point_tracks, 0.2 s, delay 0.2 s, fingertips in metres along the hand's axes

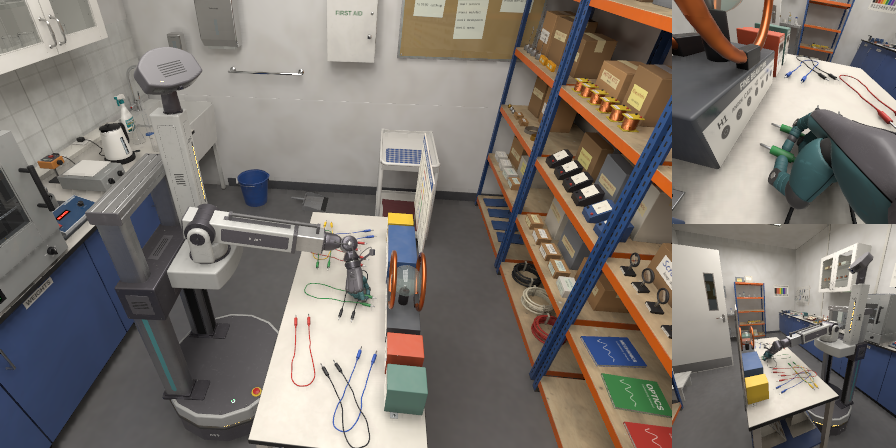R 126 298 1558, 46 77 45, -25 60 -76, 0, tips 21 37 103, 21 58 102, 7 32 72, -8 29 66, -17 31 57. Base. Camera 1152, 1 -81 -59
0: (353.5, 276.4, 1.504)
1: (367.1, 295.7, 1.566)
2: (366.2, 299.4, 1.551)
3 thumb: (0.021, 0.037, 0.103)
4 index: (0.021, 0.058, 0.102)
5 middle: (0.007, 0.032, 0.072)
6 ring: (-0.008, 0.029, 0.066)
7 little: (-0.017, 0.031, 0.057)
base: (0.000, 0.000, 0.000)

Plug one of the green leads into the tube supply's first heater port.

0: (354.4, 269.9, 1.485)
1: (368.1, 289.5, 1.548)
2: (367.2, 293.2, 1.533)
3 thumb: (0.019, 0.044, 0.099)
4 index: (0.021, 0.050, 0.099)
5 middle: (0.007, 0.032, 0.070)
6 ring: (-0.008, 0.029, 0.064)
7 little: (-0.017, 0.031, 0.058)
